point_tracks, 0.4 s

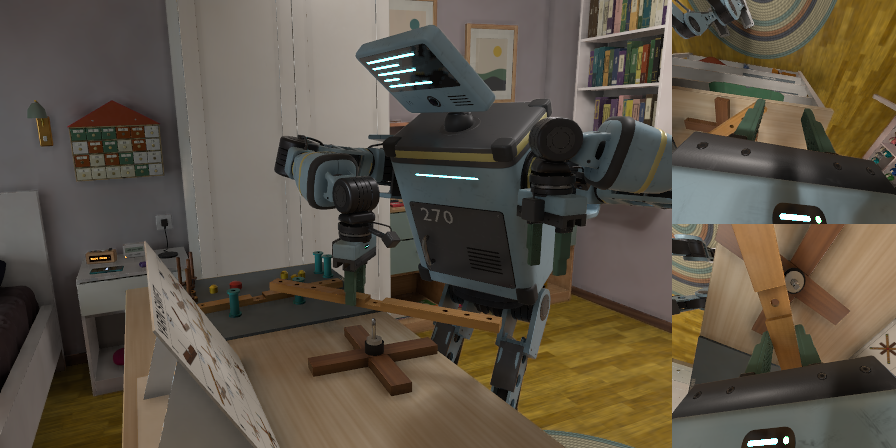R 39 145 1014, 0 97 23, -44 21 -87, 32. L 358 66 850, 3 98 21, 31 20 -93, 52. Base. Camera 482, -3 -98 -22
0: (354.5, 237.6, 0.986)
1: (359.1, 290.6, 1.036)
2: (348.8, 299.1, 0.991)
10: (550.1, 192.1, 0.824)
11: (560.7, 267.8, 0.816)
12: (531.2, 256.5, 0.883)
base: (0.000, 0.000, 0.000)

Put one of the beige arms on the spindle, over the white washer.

0: (358.7, 241.8, 0.983)
1: (362.8, 295.7, 1.028)
2: (353.8, 302.8, 0.991)
10: (549.7, 192.0, 0.825)
11: (560.3, 267.7, 0.817)
12: (530.9, 256.4, 0.884)
